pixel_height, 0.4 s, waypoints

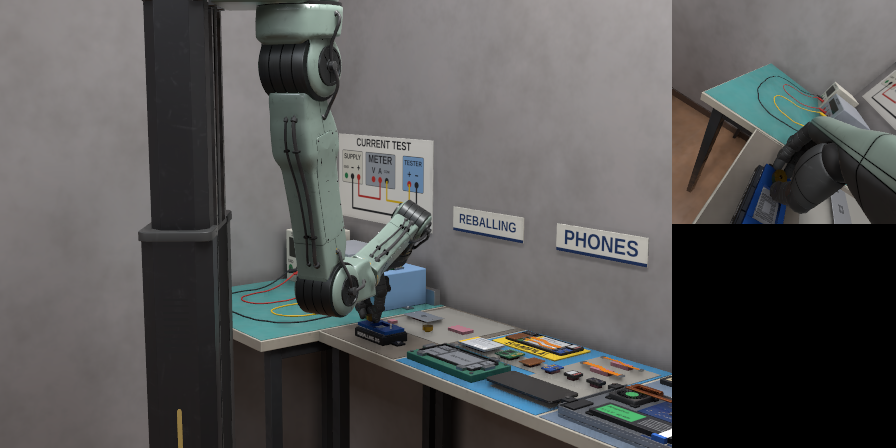R 77 526 2049, -1 100 2, -50 -3 87, 16, tips 20 37 149, 31 72 150, 8 72 150, -14 52 68. Base. Camera 578, 0 16 99, 100 1 0

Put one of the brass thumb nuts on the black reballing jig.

R370311051499553501485t501508498i499496499m500497499r500500500 B500500500
